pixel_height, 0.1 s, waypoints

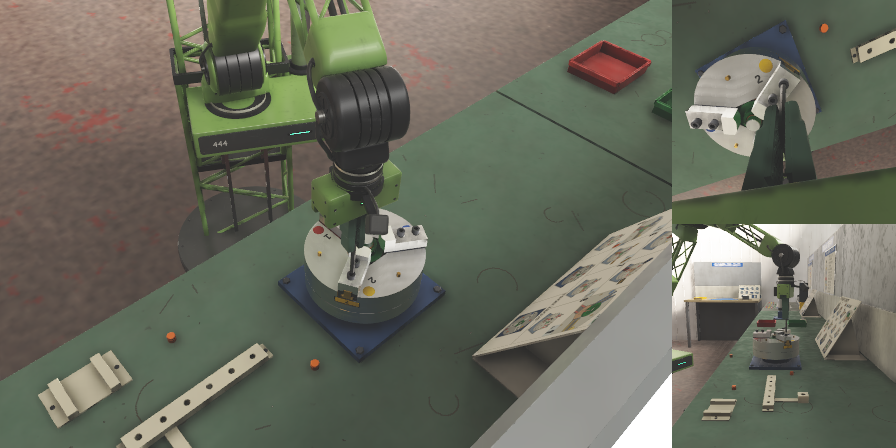R 40 641 573, 0 100 0, -85 0 -52, 5. Base. Camera 838, 2 72 70, 100 -2 0

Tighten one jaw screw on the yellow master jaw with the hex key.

R351246198500478500495 B500500500
